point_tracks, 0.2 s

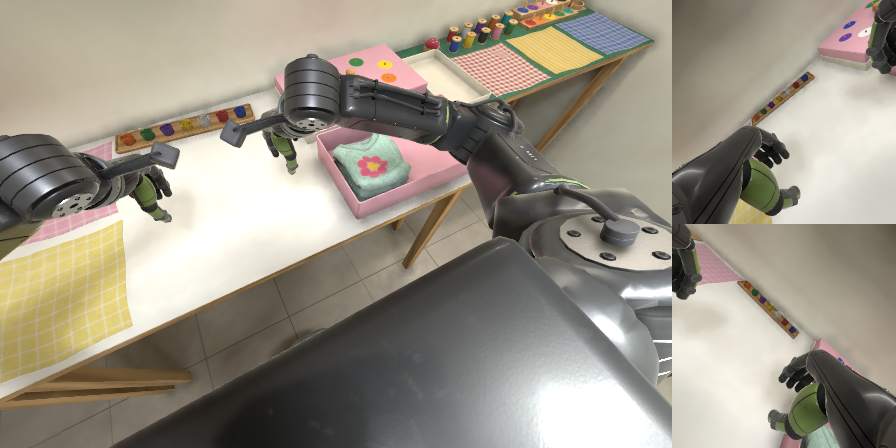R -102 -128 532, -2 49 87, -55 -73 41, 40, tips 15 20 124, 21 75 125, 4 74 125, -13 74 122, -27 77 109. L -307 -36 479, 0 50 87, 37 81 -46, 40, tips 15 -19 124, 21 -74 125, 4 -74 125, -13 -74 122, -28 -76 109. Base. Head -27 60. Camera 569, 0 -49 -87
0: (272.1, 105.0, 0.428)
1: (290.6, 168.0, 0.520)
2: (276.4, 148.8, 0.544)
3: (0.015, 0.020, 0.124)
4: (0.021, 0.075, 0.125)
5: (0.004, 0.074, 0.125)
6: (-0.013, 0.074, 0.122)
7: (-0.027, 0.077, 0.109)
10: (114.8, 154.1, 0.375)
11: (163.9, 216.1, 0.465)
12: (161.4, 190.1, 0.493)
13: (0.015, -0.019, 0.124)
14: (0.021, -0.074, 0.125)
15: (0.004, -0.074, 0.125)
16: (-0.013, -0.074, 0.122)
17: (-0.028, -0.076, 0.109)
base: (0.000, 0.000, 0.000)
head: (-0.479, 1.052)

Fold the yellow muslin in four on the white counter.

0: (272.5, 104.9, 0.428)
1: (290.9, 167.9, 0.520)
2: (276.8, 148.7, 0.544)
3: (0.015, 0.019, 0.124)
5: (0.004, 0.073, 0.125)
10: (115.5, 154.0, 0.375)
11: (164.5, 215.9, 0.465)
12: (161.9, 189.9, 0.493)
15: (0.004, -0.073, 0.125)
17: (-0.027, -0.076, 0.109)
base: (0.006, 0.061, 0.000)
